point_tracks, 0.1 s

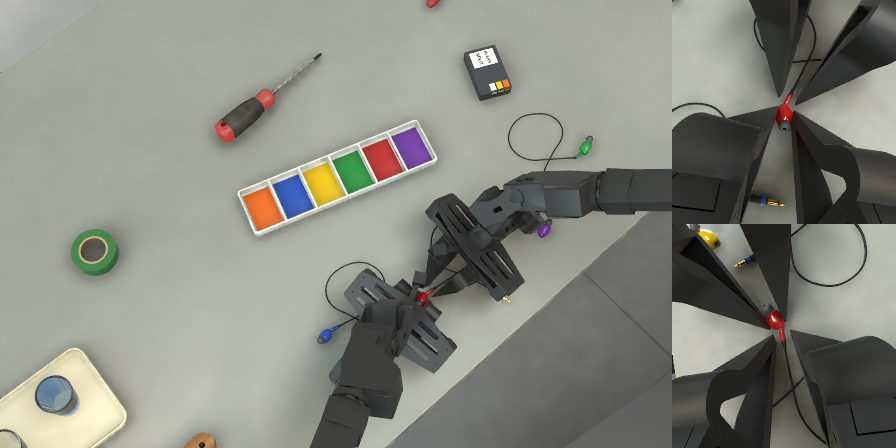R 135 82 1293, -44 59 68, -58 -76 28, 15. L 111 104 1284, 33 -14 93, 75 65 -16, 14. Camera 1240, -4 -39 -92
0: (484.8, 232.1, 1.212)
1: (443.7, 294.6, 1.288)
2: (427.6, 274.1, 1.298)
10: (394.3, 323.0, 1.172)
11: (428.3, 309.7, 1.281)
12: (408.8, 292.9, 1.287)

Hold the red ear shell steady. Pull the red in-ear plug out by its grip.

0: (484.5, 232.0, 1.212)
1: (443.3, 294.5, 1.288)
2: (427.4, 274.0, 1.298)
10: (394.3, 323.0, 1.172)
11: (425.4, 307.3, 1.282)
12: (411.7, 295.4, 1.286)
